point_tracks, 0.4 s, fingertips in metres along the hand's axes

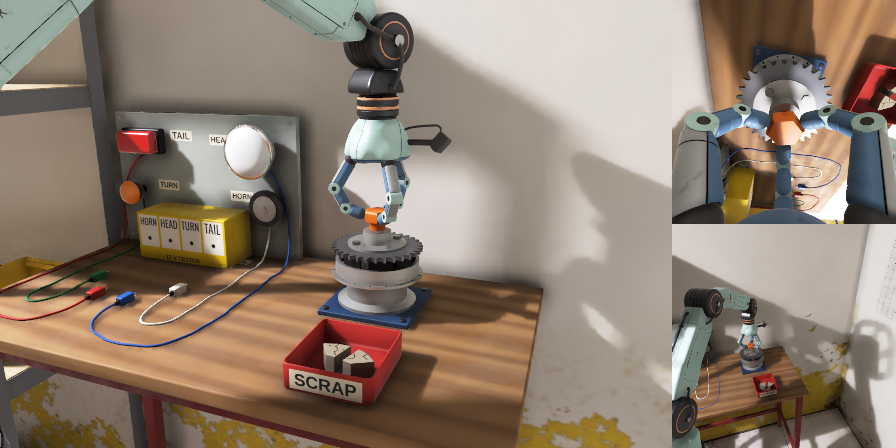R 61 -8 846, 2 96 28, -67 22 -71, 37, tips 0 -26 132, 23 15 133, -23 12 132. Camera 365, -1 -96 -28
0: (376.7, 137.0, 0.813)
1: (387.8, 214.0, 0.866)
2: (364.3, 222.0, 0.826)
3 thumb: (0.000, -0.026, 0.132)
4 index: (0.023, 0.015, 0.133)
5 middle: (-0.023, 0.012, 0.132)

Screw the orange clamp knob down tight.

0: (376.7, 136.9, 0.813)
1: (389.9, 213.2, 0.870)
2: (362.0, 222.7, 0.822)
3 thumb: (0.000, -0.032, 0.133)
4 index: (0.027, 0.016, 0.132)
5 middle: (-0.028, 0.015, 0.132)
